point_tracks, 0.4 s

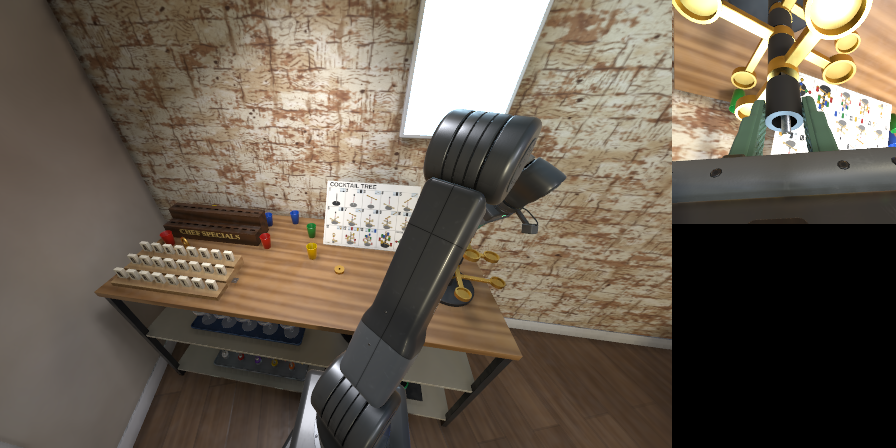R 431 10 710, -16 50 85, -93 21 -30, 31. Base. Head 9 36. Camera 1487, 0 -81 -58
0: (501.0, 204.6, 0.608)
1: (476.9, 224.4, 0.718)
2: (464.8, 227.9, 0.702)
base: (0.000, 0.000, 0.000)
head: (0.149, 0.620)

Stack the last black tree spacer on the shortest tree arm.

0: (499.4, 207.4, 0.613)
1: (477.8, 226.1, 0.726)
2: (461.8, 230.9, 0.705)
